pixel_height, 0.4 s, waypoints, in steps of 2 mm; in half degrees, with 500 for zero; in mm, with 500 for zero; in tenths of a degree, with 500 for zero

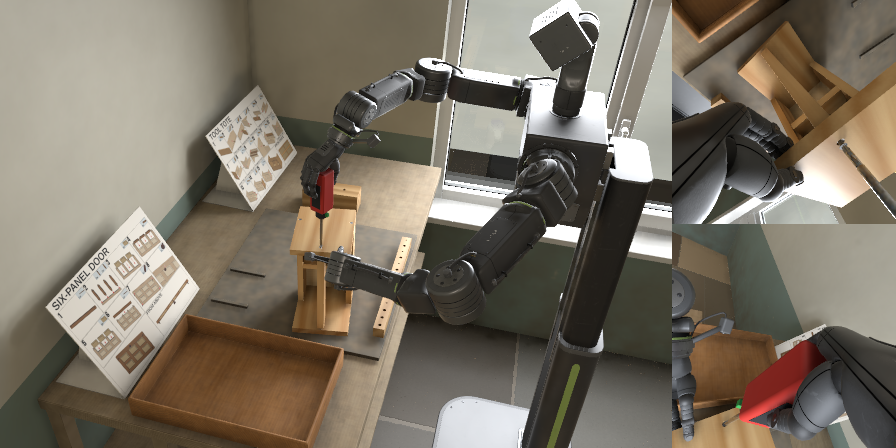R -17 854 1314, -1 100 -8, -82 -5 -56, 36, tips 5 16 103, 15 62 105, 5 66 105, -12 58 102, -24 60 92. L 28 1030 1303, 7 0 100, 0 -100 0, 9, tips 14 -27 104, 20 -49 106, 6 -49 105, -9 -36 47, -18 -35 42. Base. Camera 2134, 1 58 81, 100 -2 0

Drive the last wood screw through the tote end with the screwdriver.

R322195632500501499485t513547477i502471489m500482495r502496499l500500500 L340253552500500500491t508455467i492534477m497524485r500500500l501500500 B500500500
